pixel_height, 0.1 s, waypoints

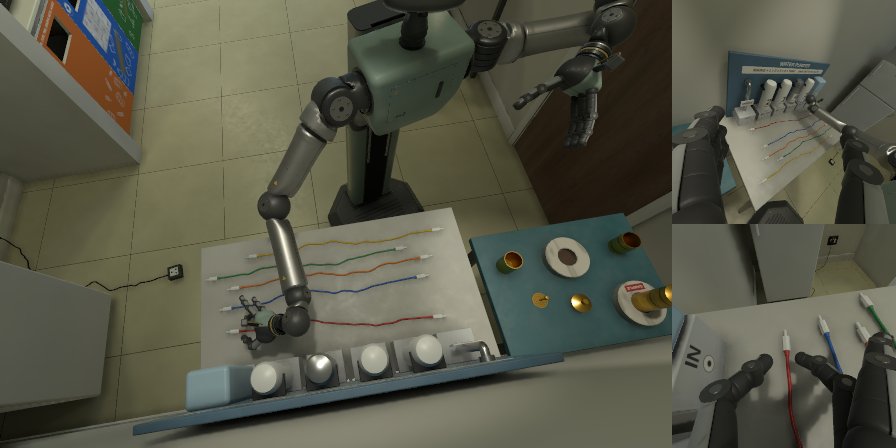R -336 1070 109, -78 63 -2, -5 -2 100, 25, tips 0 -22 145, 23 96 135, 0 20 147, -23 96 135. L 433 604 492, -56 37 -74, -83 -30 47, 126, tips 0 76 145, 23 -74 147, 0 -74 147, -23 -74 147. Base. Camera 1138, -5 92 40, 100 5 0

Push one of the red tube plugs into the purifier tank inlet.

R243330049500500500481t500509497i500504497m500485495r500504497 L548121534500500500500 B500500500
